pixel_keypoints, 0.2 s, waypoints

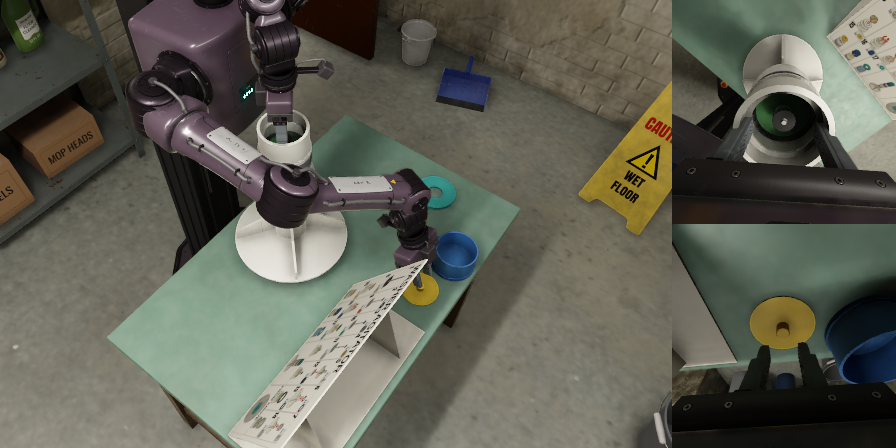R 207 125 1333, 25 72 64, 62 -63 47, 32. L -107 -190 1126, -2 59 81, 4 81 -59, 71. Base. Camera 1915, 2 -58 -82

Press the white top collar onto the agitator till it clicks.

R577524499579587499591566499 L443294508446390507447338509 B500500500
